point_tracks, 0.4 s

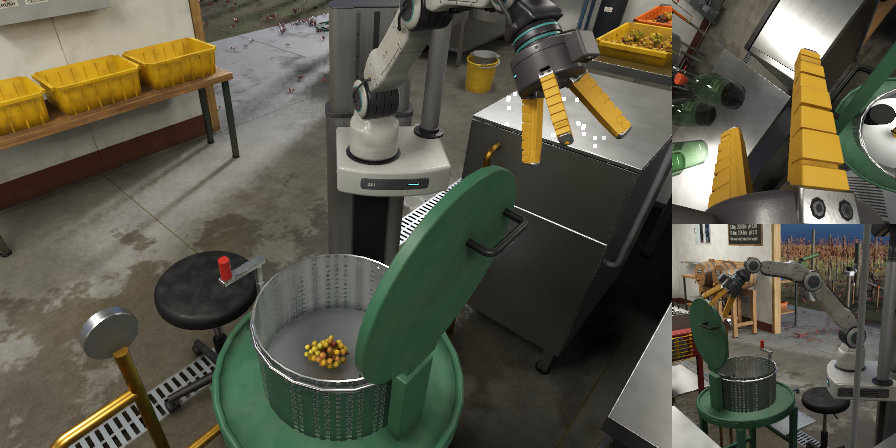R 321 -99 628, 25 96 -12, -97 25 4, 101. Camera 1598, -1 -80 -60
0: (546.0, 67.5, 0.642)
1: (617.2, 137.8, 0.625)
2: (528.9, 160.9, 0.630)

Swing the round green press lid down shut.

0: (552.0, 98.4, 0.611)
1: (628.0, 173.1, 0.591)
2: (537.8, 194.7, 0.585)
